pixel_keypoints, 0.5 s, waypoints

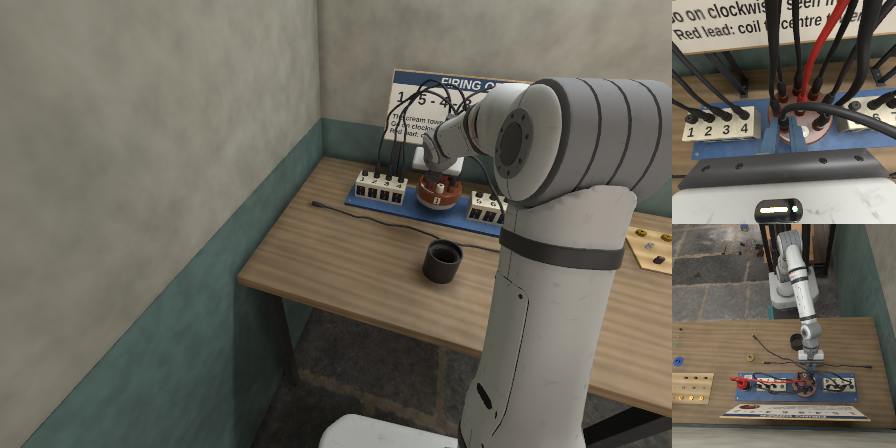R 266 -138 811, 21 12 97, 95 22 -24, 13. Base. Camera 599, 0 -73 -68

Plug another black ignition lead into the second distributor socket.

R597417535589436528596437532 B500500500
